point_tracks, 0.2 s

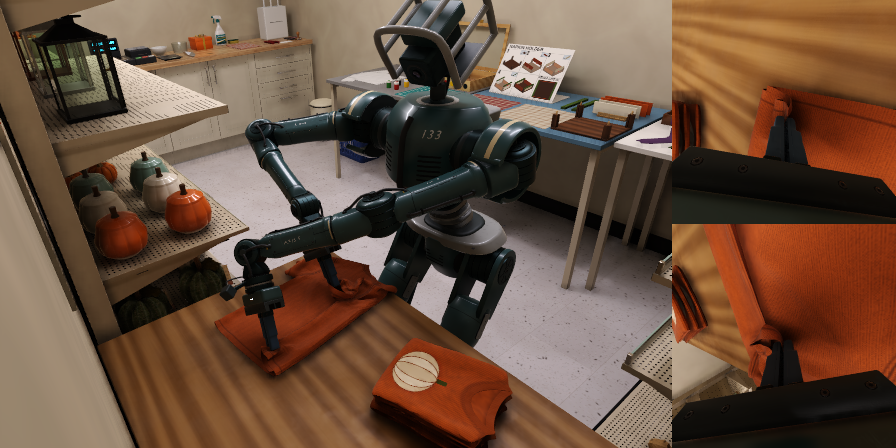R -7 150 1202, 35 94 -5, -55 25 80, 2. L -140 265 1027, 25 96 -12, -54 24 81, 2. Base. Camera 1551, -6 -87 -49
0: (316.1, 237.7, 1.208)
1: (334.7, 280.6, 1.193)
2: (330.0, 281.9, 1.211)
10: (259.1, 289.8, 1.041)
11: (269.5, 343.2, 1.036)
12: (273.9, 342.9, 1.018)
base: (0.000, 0.000, 0.000)

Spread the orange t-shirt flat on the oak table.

0: (316.1, 237.2, 1.208)
1: (336.8, 279.5, 1.185)
2: (327.9, 282.0, 1.219)
10: (259.0, 289.3, 1.041)
11: (267.5, 342.9, 1.043)
12: (275.8, 342.3, 1.009)
